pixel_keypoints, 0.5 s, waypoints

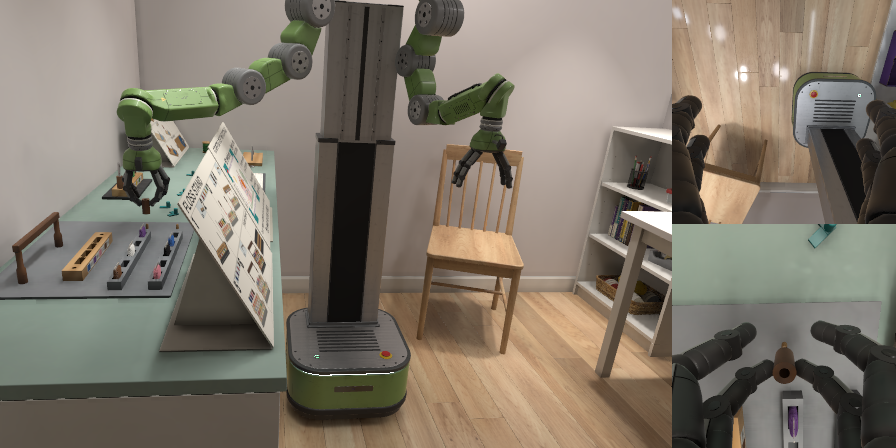R -515 -72 1362, -9 86 51, 99 1 16, 43, tips 18 -29 147, 18 29 147, -18 15 148, -18 -15 148. L 418 -121 1435, -6 94 33, -99 -1 -14, 126, tips 18 74 147, 18 -74 147, -18 -74 147, -18 74 147. Base. Camera 502, 6 -94 -33

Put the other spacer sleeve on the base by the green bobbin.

R292333560282394546301392562t500500500i500500500m500485495r500515494 L650374500620435500668437500 B500500500
